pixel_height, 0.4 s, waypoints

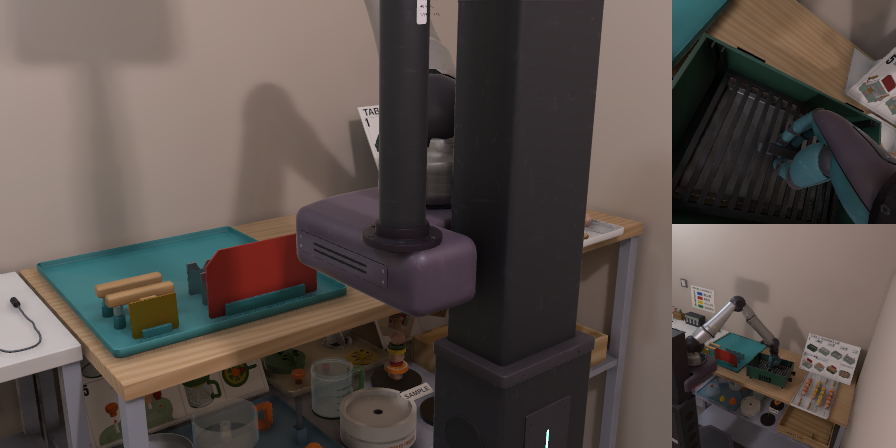R 151 425 1468, 11 93 -35, -45 36 82, 3, tips 14 37 123, 24 56 124, 7 53 124, -10 43 56, -22 42 51. Base. Camera 520, 0 29 96, 100 1 0

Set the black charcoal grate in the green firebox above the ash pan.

R408211100517500515528t501490501i500513501m500521500r500496506l501497506 B500500500
